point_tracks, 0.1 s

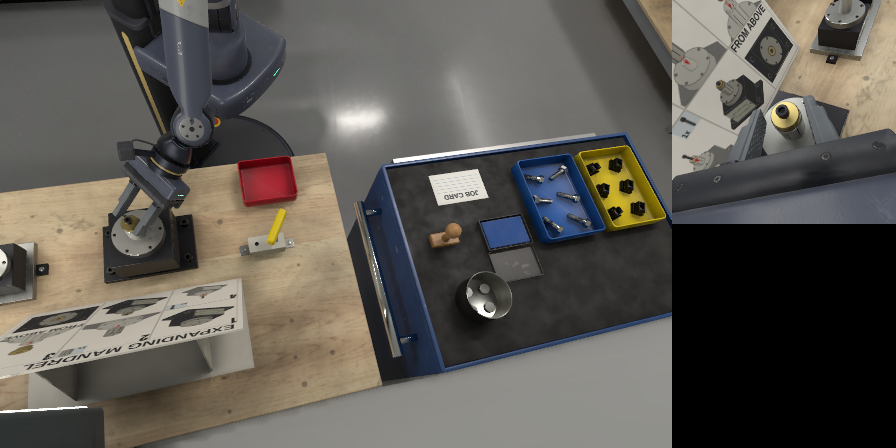R -386 -8 790, -61 75 24, -74 -65 16, 45. Base. Camera 936, 14 -37 -92
0: (162.4, 168.7, 0.761)
1: (141.1, 230.1, 0.785)
2: (118.1, 207.5, 0.795)
base: (0.000, 0.000, 0.000)

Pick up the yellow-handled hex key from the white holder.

0: (162.4, 162.4, 0.746)
1: (140.6, 225.2, 0.770)
2: (117.2, 202.2, 0.780)
